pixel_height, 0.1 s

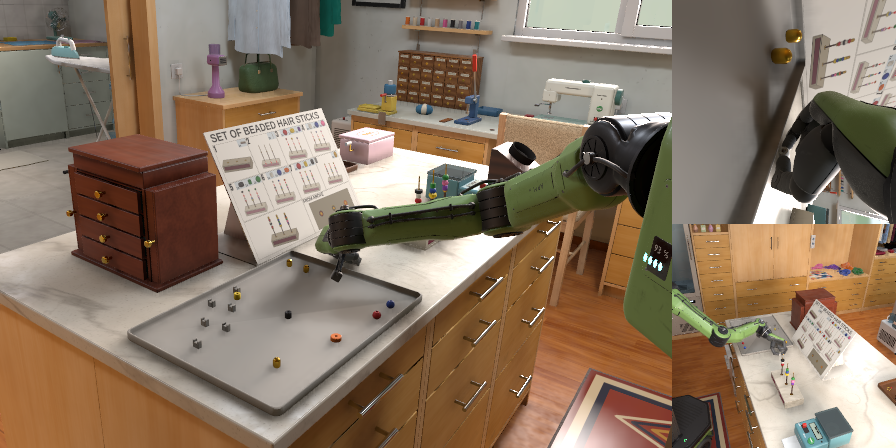R 50 548 1206, 50 64 58, -76 0 65, 2, tips 17 34 107, 18 58 109, 6 44 74, -10 41 66. Base. Camera 551, 1 36 93, 100 -4 0

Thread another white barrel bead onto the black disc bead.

R348259001500500500498t501502498i501497497m500500497r500500497 B500500500
